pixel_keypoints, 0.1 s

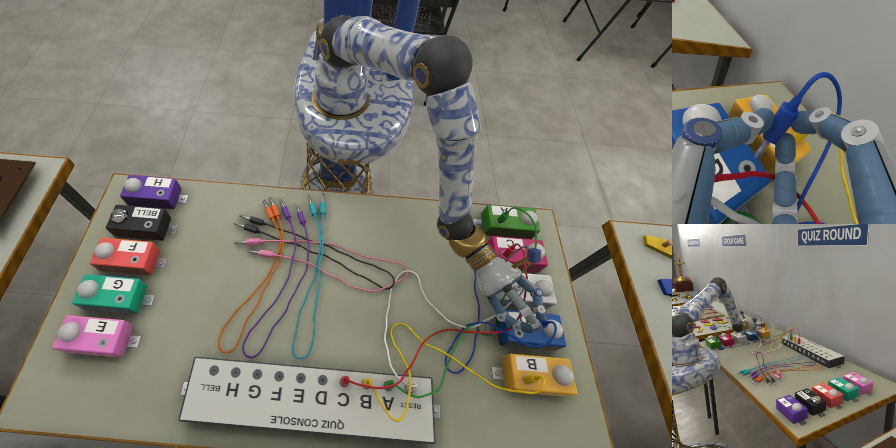R 399 200 727, 56 80 -22, -82 49 -30, 14, tips 0 -18 146, 12 8 144, -11 8 145. Base. Camera 844, 3 -49 -87

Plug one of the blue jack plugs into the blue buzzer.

R656574504698644500692651506t500518491i484489489m518488487 B500500500
